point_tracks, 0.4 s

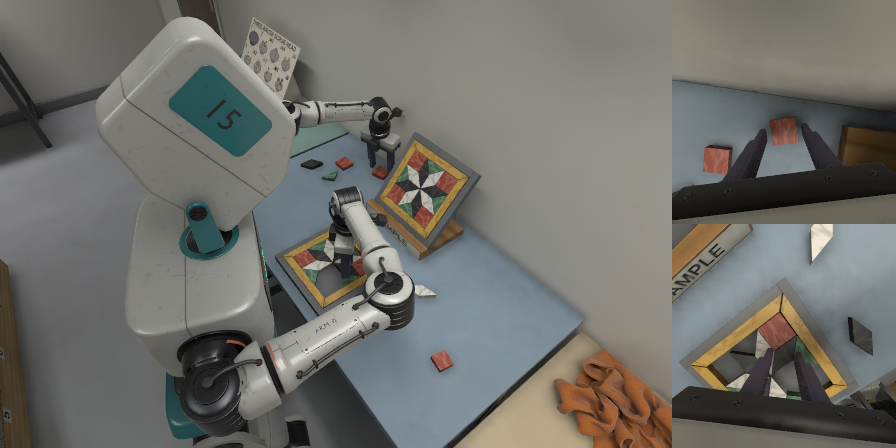R 32 121 1093, 2 67 74, -18 73 -66, 40. L 163 -202 1389, 12 56 82, 78 45 -43, 63. Camera 927, -2 -67 -74
0: (346.3, 238.3, 1.004)
1: (347.9, 257.4, 1.113)
2: (344.6, 274.4, 1.073)
10: (379.4, 142.2, 1.291)
11: (390.2, 171.2, 1.372)
12: (370.9, 162.2, 1.407)

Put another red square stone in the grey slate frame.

0: (346.3, 236.8, 1.000)
1: (348.2, 254.9, 1.111)
2: (344.3, 274.4, 1.066)
10: (379.2, 144.4, 1.298)
11: (387.8, 172.1, 1.382)
12: (372.9, 165.1, 1.410)
